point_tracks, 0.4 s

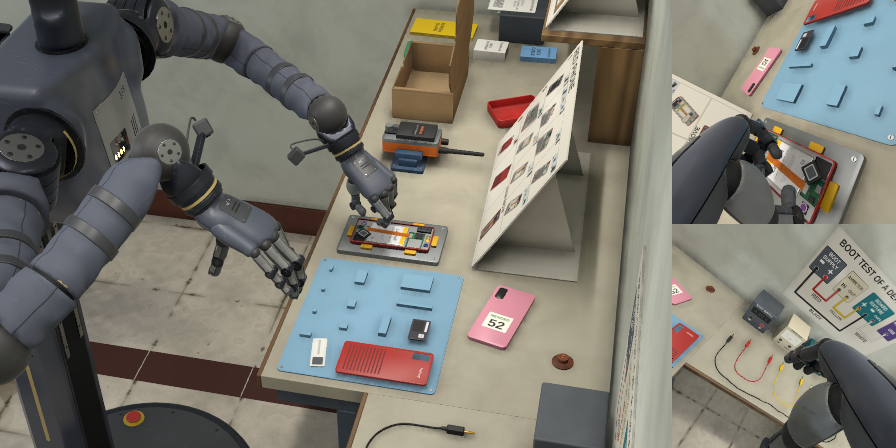R -107 67 1511, 4 79 61, 97 12 -21, 96, tips 15 -12 123, 21 106 124, 4 106 125, -13 107 122, -28 104 102. L 70 -5 2128, 14 75 64, -67 -41 62, 19, tips 17 -23 106, 17 -71 108, 6 -43 74, -10 -40 66, -21 -39 59. Base. Camera 1339, -4 -79 -61
0: (247.8, 201.5, 1.438)
1: (214.5, 267.5, 1.523)
2: (296.8, 278.2, 1.499)
3: (0.015, -0.012, 0.123)
4: (0.021, 0.106, 0.124)
5: (0.004, 0.106, 0.125)
6: (-0.013, 0.107, 0.122)
7: (-0.028, 0.104, 0.102)
10: (364.1, 170.8, 2.051)
11: (364.7, 216.0, 2.140)
12: (378.8, 224.4, 2.116)
13: (0.017, -0.023, 0.106)
14: (0.017, -0.071, 0.108)
15: (0.006, -0.043, 0.074)
16: (-0.010, -0.040, 0.066)
17: (-0.021, -0.039, 0.059)
base: (0.000, 0.000, 0.000)

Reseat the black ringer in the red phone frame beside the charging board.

0: (247.7, 201.6, 1.437)
1: (214.5, 267.7, 1.523)
2: (296.7, 278.4, 1.499)
10: (362.8, 171.9, 2.052)
11: (364.5, 217.3, 2.141)
12: (377.0, 225.2, 2.118)
13: (0.017, -0.026, 0.106)
14: (0.017, -0.067, 0.108)
